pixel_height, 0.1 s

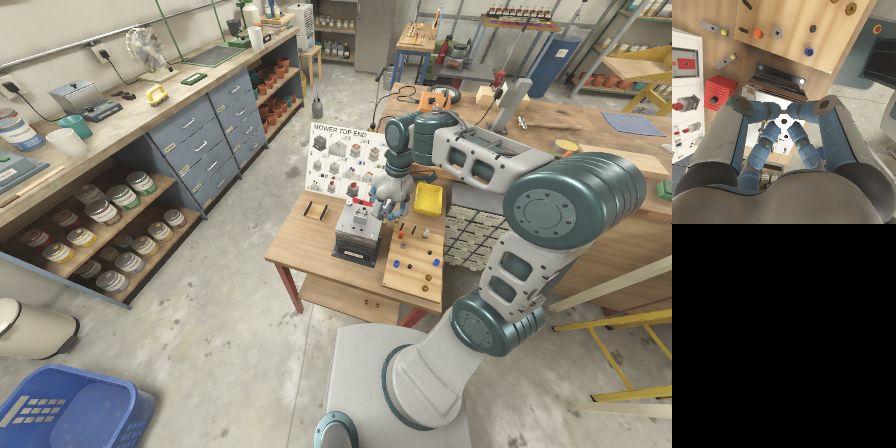R 149 519 438, 0 100 0, -71 0 -71, 18, tips 0 -18 157, 18 0 157, 0 19 157, -19 0 157. Base. Camera 749, 0 80 60, 100 0 0

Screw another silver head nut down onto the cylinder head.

R365208242499455500485t500510495i483500491m500484491r516500491
